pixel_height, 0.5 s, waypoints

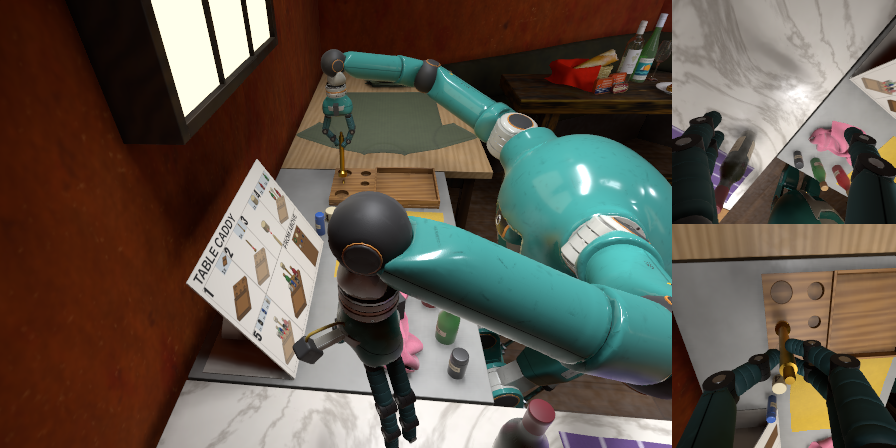R -7 536 1121, 5 100 -1, 99 -5 -10, 4, tips 0 -11 145, 12 9 146, -12 10 147. L 21 445 262, 0 100 1, -44 -1 90, 126, tips 0 75 145, 12 -74 147, -12 -74 147. Base. Camera 711, -2 61 79, 100 4 0

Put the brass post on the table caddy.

R340142172500500500496t500515493i500490496m500487494 L366378267 B500500500
